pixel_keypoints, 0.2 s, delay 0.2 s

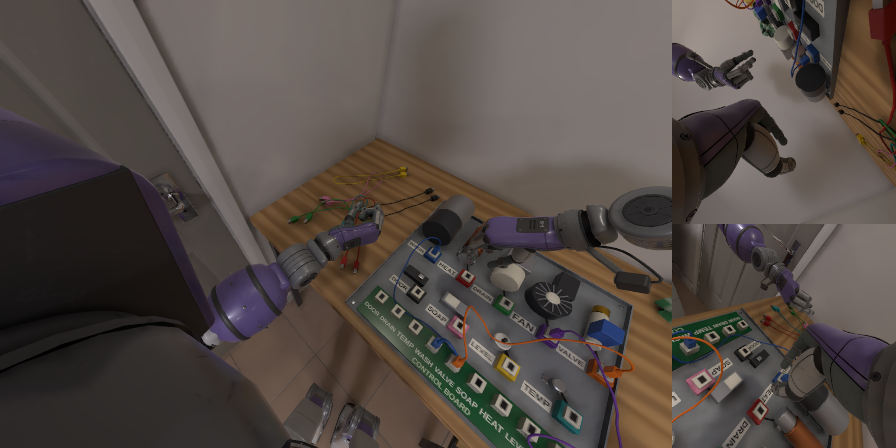R 305 74 466, -1 56 83, -88 -39 26, 13, tips 15 27 124, 15 67 125, 6 44 74, -10 40 66. L 79 -42 547, 27 -79 56, -96 -18 21, 12, tips 15 -27 124, 15 -66 125, 6 -43 74, -10 -40 66. Base. Head 28 52. Camera 1406, 0 -61 -79

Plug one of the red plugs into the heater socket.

R684504499652555501638547498t500500500i499500500m500499499r500500500 L521535499525471499538475499t500500500i500500501m500500500r500500500 B518557540
